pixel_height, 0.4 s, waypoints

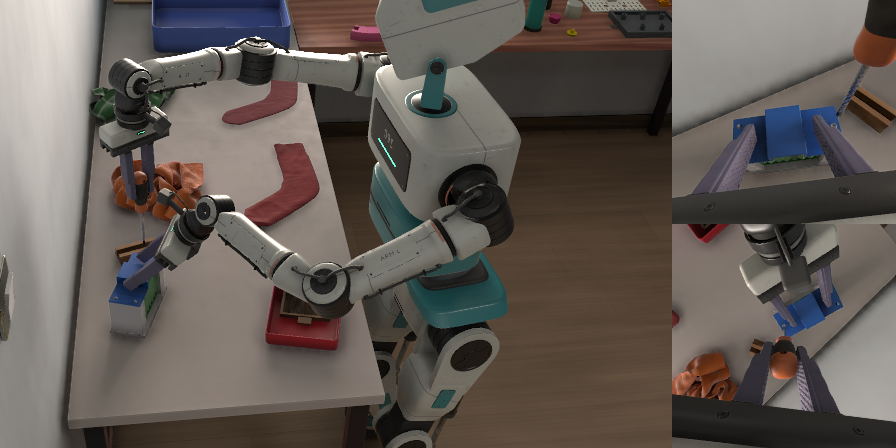R -322 1116 1416, 0 100 0, -74 0 -67, 31. L -327 1281 1349, -65 75 10, 15 0 99, 76. Base. Camera 1403, 5 64 77, 100 -7 0

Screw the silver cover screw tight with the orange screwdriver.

R139189285500404500490 L135270119500500500500 B500500500
